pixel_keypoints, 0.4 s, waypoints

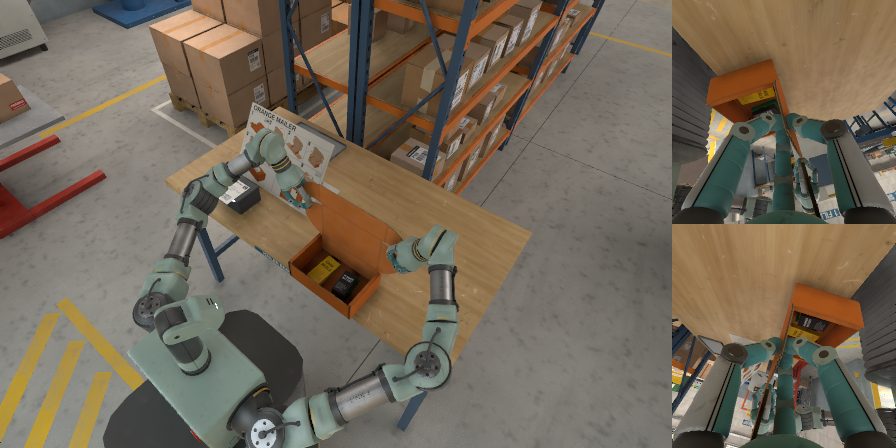R 173 105 1151, -31 25 92, -82 42 -39, 0, tips 0 -10 146, 5 2 146, -5 5 146. L -94 -65 1288, 44 73 53, 41 -69 60, 0, tips 0 10 146, 4 -2 146, -5 -4 146. Base. Camera 1952, 1 -64 -76

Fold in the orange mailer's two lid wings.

R569546490565551498546557494t500529480i465480465m532480467 L449434484471462505468481484t500472480i466519466m532520466 B500500500
